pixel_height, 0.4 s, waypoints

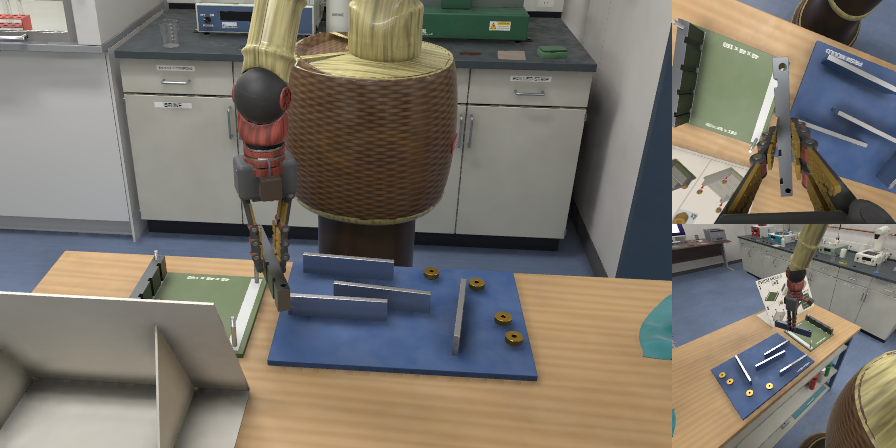R -107 622 1027, 0 100 0, 96 0 29, 20. Base. Camera 749, 0 48 88, 100 0 0

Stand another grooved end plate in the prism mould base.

R252259117500543499480 B500500500
